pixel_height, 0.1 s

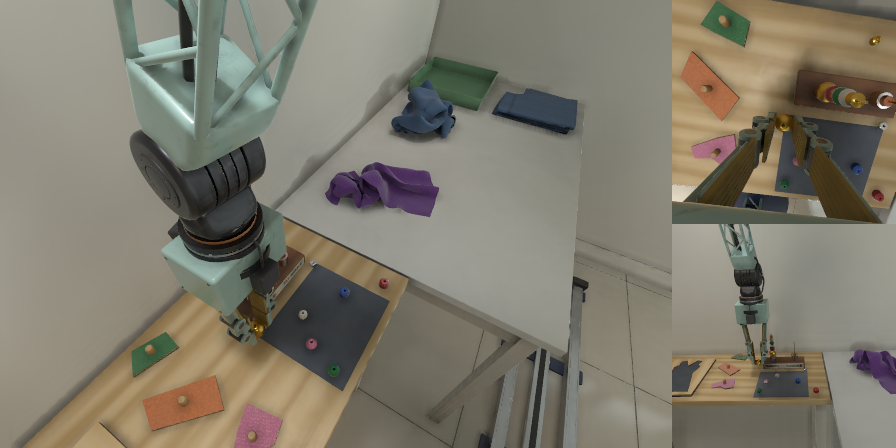R -115 515 241, 0 100 1, 50 0 86, 28. Camera 585, 3 73 68, 100 -5 0

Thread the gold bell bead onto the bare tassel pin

R251301122499500499472
